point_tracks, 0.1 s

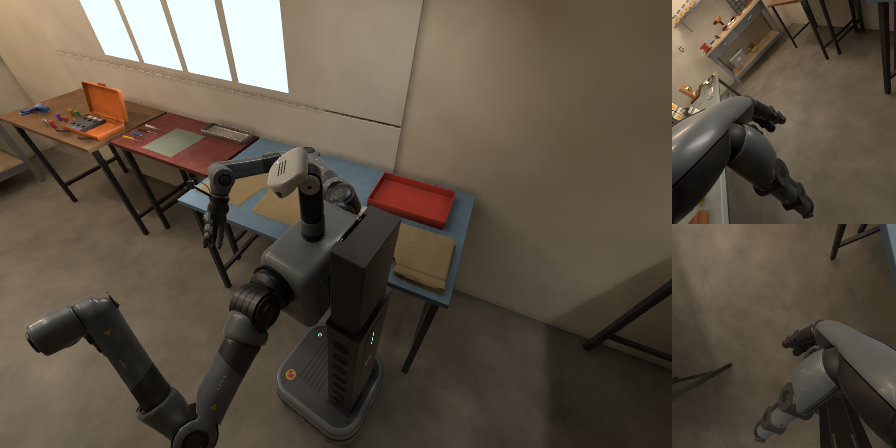R -432 57 1016, -4 95 -32, -32 29 90, 96, tips 17 -13 122, 29 106 123, 6 107 125, -18 107 121. L -611 289 758, -1 71 70, 83 39 -39, 96, tips 17 13 122, 29 -106 123, 6 -107 125, -18 -107 121. Base. Camera 965, 1 -71 -70
0: (213.2, 207.0, 1.055)
1: (206.1, 235.5, 0.964)
2: (208.2, 243.9, 1.068)
3: (0.017, -0.013, 0.122)
4: (0.029, 0.106, 0.123)
5: (0.006, 0.107, 0.125)
6: (-0.018, 0.107, 0.121)
10: (63.0, 313.9, 0.674)
11: (105.0, 350.6, 0.735)
12: (81.1, 325.6, 0.780)
13: (0.017, 0.013, 0.122)
14: (0.029, -0.106, 0.123)
15: (0.006, -0.107, 0.125)
16: (-0.018, -0.107, 0.121)
base: (0.000, 0.000, 0.000)

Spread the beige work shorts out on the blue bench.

0: (218.7, 204.5, 1.068)
1: (198.5, 221.2, 0.950)
2: (207.9, 240.9, 1.044)
4: (0.029, 0.106, 0.124)
10: (63.1, 313.9, 0.674)
11: (105.1, 350.6, 0.735)
12: (81.2, 325.6, 0.780)
